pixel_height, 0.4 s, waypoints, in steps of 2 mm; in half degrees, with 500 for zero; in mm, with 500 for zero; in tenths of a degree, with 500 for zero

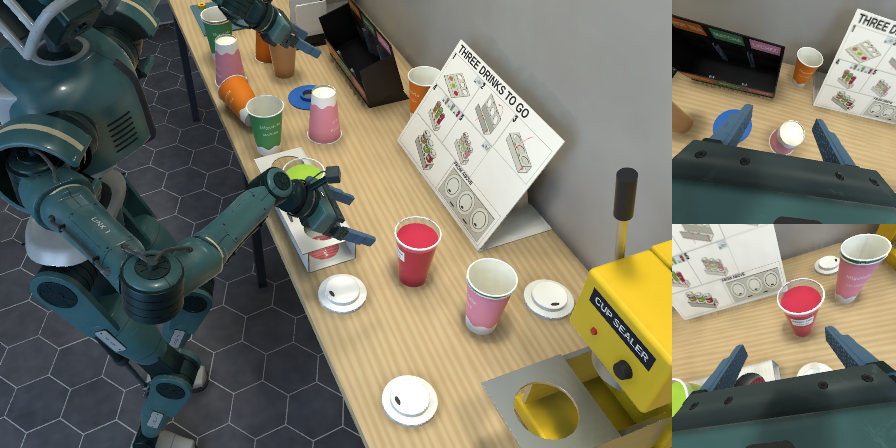R 39 908 913, 75 61 25, 32 0 -95, 109. L -68 825 1430, 72 64 28, 37 -1 -93, 84. Base. Camera 1927, 0 71 70, 100 0 0

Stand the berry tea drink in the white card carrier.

R378230508500501500500 L308042551 B500500500
